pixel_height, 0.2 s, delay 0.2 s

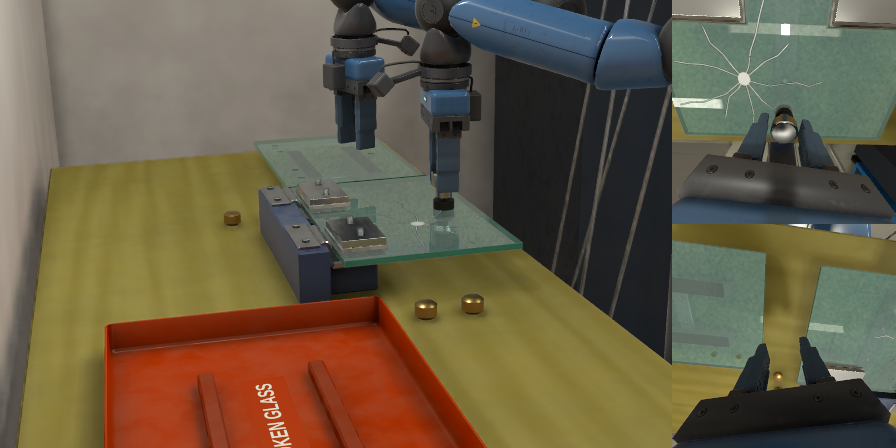R 20 338 1531, 0 100 0, 50 0 -86, 43. L 134 355 1342, 0 100 0, -8 0 100, 43. Base. Camera 454, -1 30 96, 100 3 0

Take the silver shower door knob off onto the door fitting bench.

L443177100500544500478 B500500500
